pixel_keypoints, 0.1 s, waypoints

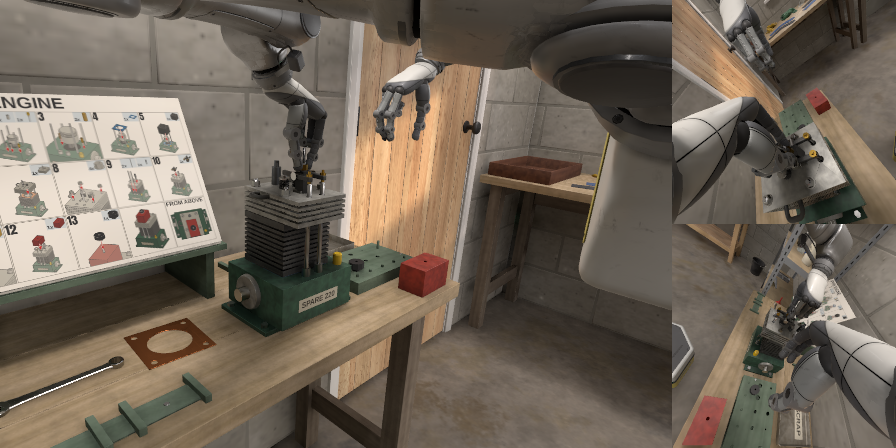R 140 -188 914, -7 95 29, -85 10 -51, 61, tips 12 12 134, 25 90 136, 7 90 136, -11 44 72. L -58 -111 786, -7 96 28, -62 18 -77, 2, tips 16 -37 134, 17 -63 135, 7 -48 76, -11 -43 68. Base. Camera 422, 6 -95 -29

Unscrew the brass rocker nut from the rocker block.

R572273501579364498551363502t500500500i500500500r500500500 L471302497466406499469405498t501491497i502510497m500500498r500500499 B500499500
